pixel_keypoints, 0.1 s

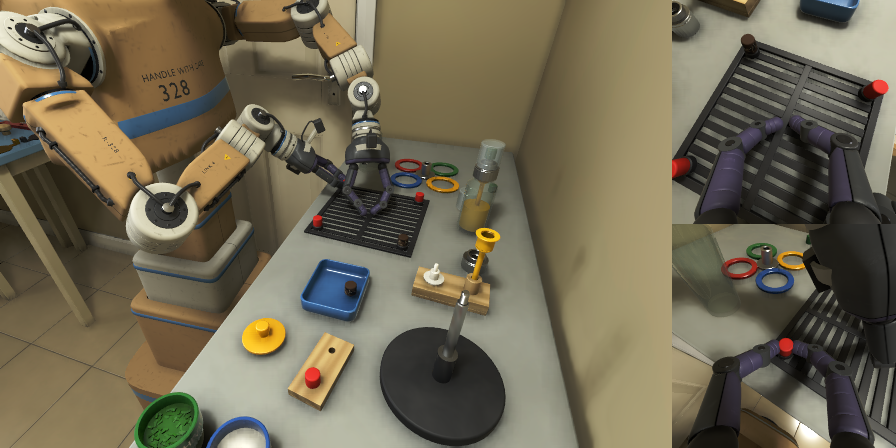R 20 -99 805, 79 40 46, 18 56 -81, 9, tips 0 -11 144, 0 15 145. L 70 -29 718, 4 100 -5, -100 4 -6, 6, tips 0 14 144, 0 -9 143. Camera 398, 0 -83 -56

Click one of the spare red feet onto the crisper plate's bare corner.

R465404507506439502508445512t500538472i500447451 L530393502523479501543478503t500507502i500490504
